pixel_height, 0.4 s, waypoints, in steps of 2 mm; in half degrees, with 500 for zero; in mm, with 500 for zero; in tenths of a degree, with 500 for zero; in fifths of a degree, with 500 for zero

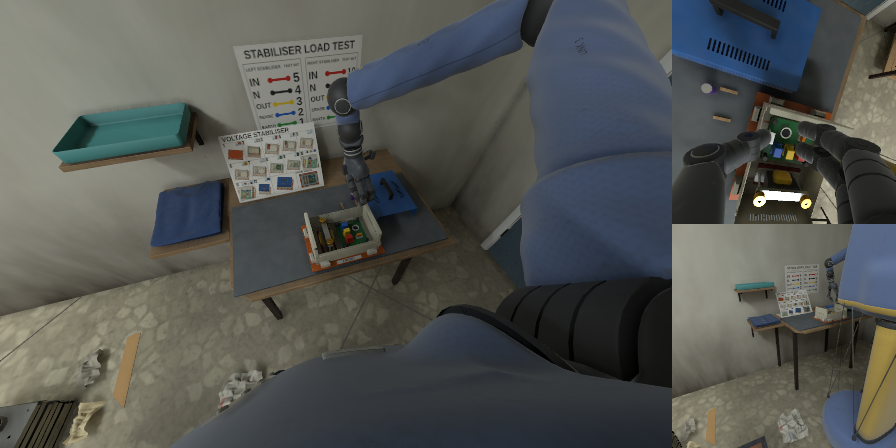R 90 621 599, 19 97 -14, 48 -21 -85, 32, tips 0 -28 176, 15 26 178, -15 27 178. Base. Head -17 53. Camera 1585, 0 80 60, 100 0 0

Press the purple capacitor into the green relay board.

R355180477509564509500t500500500i500500500m500500500 B500500500 E500500
